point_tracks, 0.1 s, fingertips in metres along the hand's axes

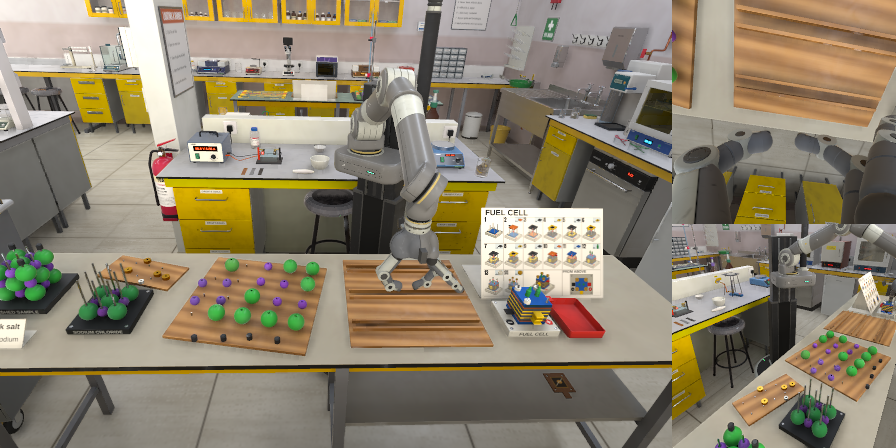R 180 162 936, -3 87 49, 99 -4 14, 26, tips 0 -26 158, 30 123 159, 0 24 160, -30 125 157. Base. Camera 775, 3 -87 -49
0: (412.5, 247.1, 0.877)
1: (397.2, 287.3, 0.933)
2: (414.8, 286.1, 0.939)
3 thumb: (0.000, -0.026, 0.158)
4 index: (0.030, 0.123, 0.159)
5 middle: (0.000, 0.024, 0.160)
6 ring: (-0.030, 0.125, 0.157)
base: (0.000, 0.000, 0.000)

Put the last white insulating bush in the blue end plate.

0: (412.1, 247.1, 0.877)
1: (396.7, 287.4, 0.933)
2: (414.4, 286.2, 0.940)
3 thumb: (0.000, -0.027, 0.158)
4 index: (0.030, 0.125, 0.157)
5 middle: (0.000, 0.025, 0.160)
base: (0.000, 0.000, -0.126)
